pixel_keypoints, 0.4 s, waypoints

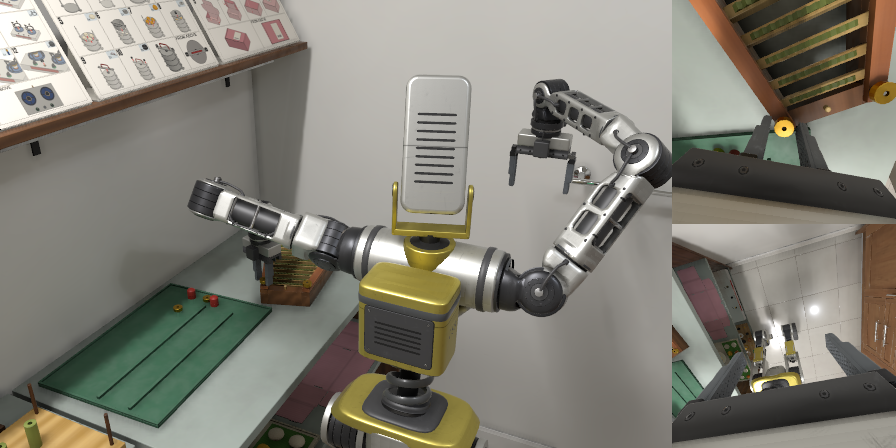R 467 -92 1435, 1 91 42, 90 18 -41, 110. L -205 154 1771, 1 91 42, 74 28 -61, 35. Base. Camera 960, -1 -91 -42

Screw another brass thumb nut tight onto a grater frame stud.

L425523500430581506425577494 B500500500
